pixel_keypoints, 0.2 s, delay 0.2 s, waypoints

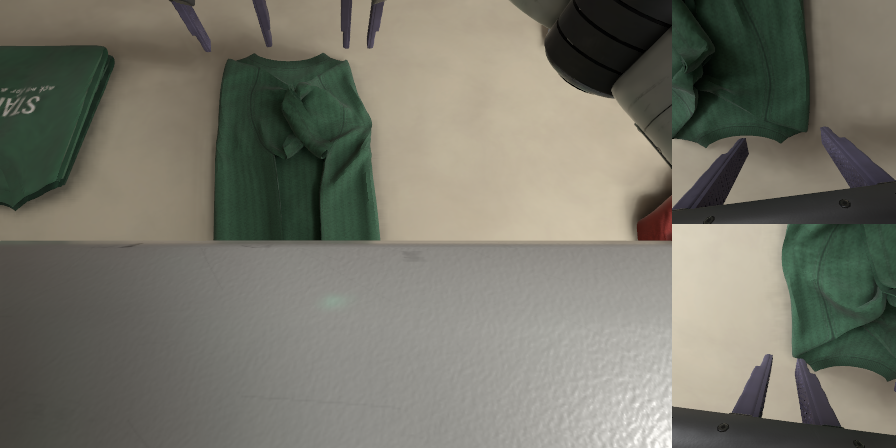R 41 -337 591, 0 13 99, -100 1 0, 32. L -180 -335 591, 0 13 99, -100 9 -2, 101. Base. Head 0 66. Camera 1301, 0 -41 -91

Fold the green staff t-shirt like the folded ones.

R526139503535218503506218503 L376141504369219505433219503 B500500500 E500498
